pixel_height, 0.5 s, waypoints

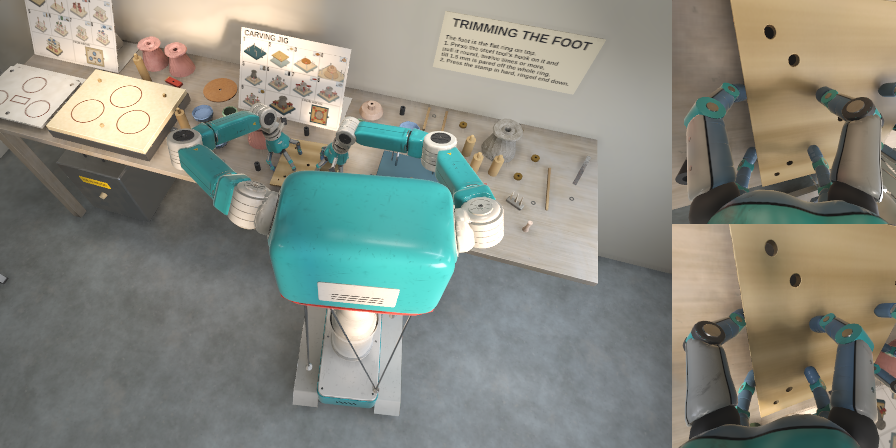R -26 1220 971, -30 95 7, -49 -22 85, 86, tips 0 -54 123, 44 0 123, 0 45 123, -53 0 123. L -176 1221 1007, 28 96 -7, 83 -21 52, 94, tips 0 52 123, 55 0 123, 0 -56 123, -52 0 123. Base. Camera 1256, 0 86 52, 100 0 0

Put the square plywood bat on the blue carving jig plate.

R328153109500500500491t500504500i506500500m499505500r501499500 L287145109500500499484t500500500i488500500m500512500r500500500 B500500500
